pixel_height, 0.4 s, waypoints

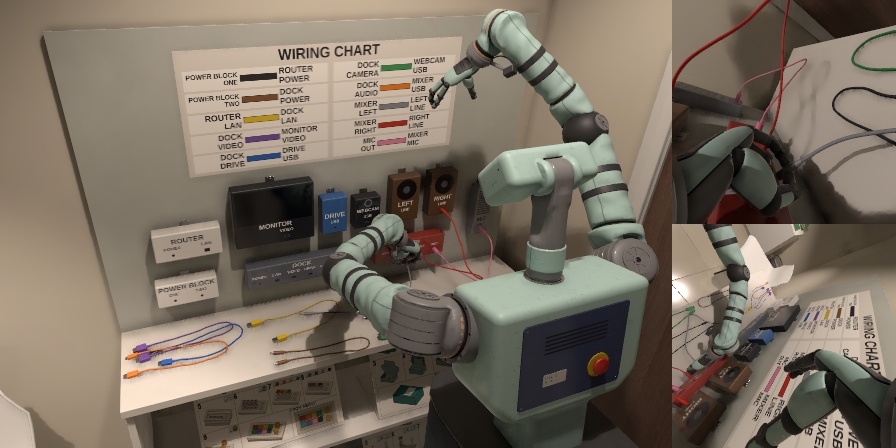R 292 316 1215, 12 85 52, -98 19 -7, 81, tips 13 -10 103, 18 89 104, 3 90 105. L 223 840 1281, -11 94 32, -94 0 -35, 0, tips 15 -30 90, 18 -46 91, 6 -38 53. Base. Camera 921, 0 48 88, 100 -1 0

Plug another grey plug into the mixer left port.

R453099606499501501500t500500500i500500500 L405264080499500500500t501493497i500508494m500500500 B500499500
